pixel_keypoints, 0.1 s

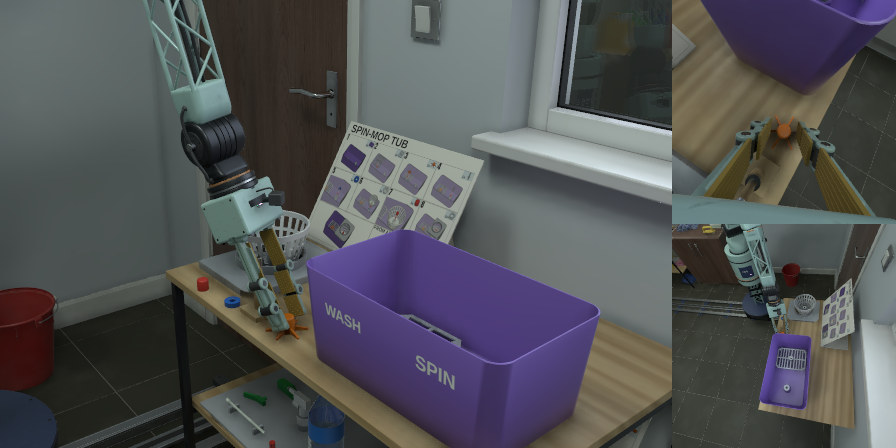R -93 159 1360, 37 92 16, -46 33 -82, 51. Base. Camera 691, 1 -93 -37

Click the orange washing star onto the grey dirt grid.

R424540500454622488445634513 B500500500
